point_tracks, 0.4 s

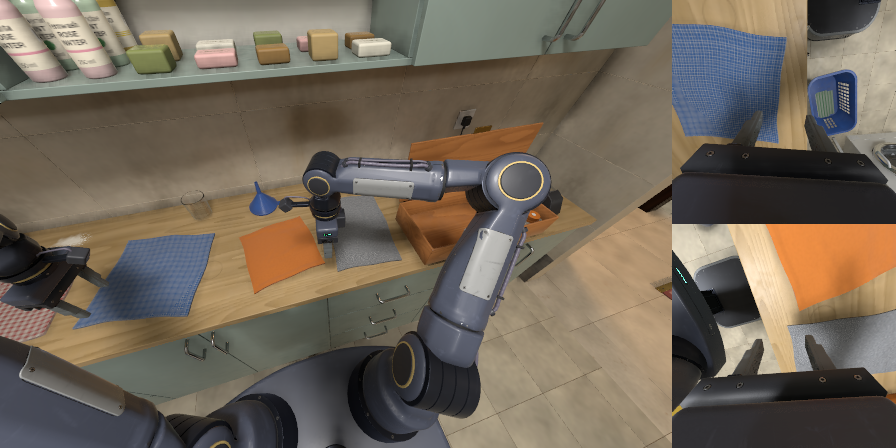R -24 52 601, 0 66 75, -10 -75 66, 60. L -547 165 501, 0 66 75, 11 75 -66, 61. Base. Head -16 49. Camera 657, 0 -66 -75
0: (324.5, 210.8, 0.511)
1: (327.3, 254.7, 0.575)
2: (325.0, 230.9, 0.627)
10: (36.4, 269.5, 0.411)
11: (78.6, 315.1, 0.474)
12: (100.8, 280.1, 0.527)
base: (0.000, 0.000, 0.000)
head: (-0.287, 0.848)

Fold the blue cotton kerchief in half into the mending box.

0: (324.3, 210.8, 0.511)
1: (327.1, 254.7, 0.574)
2: (324.8, 230.8, 0.627)
10: (36.1, 269.7, 0.411)
11: (78.3, 315.2, 0.474)
12: (100.4, 280.2, 0.527)
base: (0.005, 0.090, -0.002)
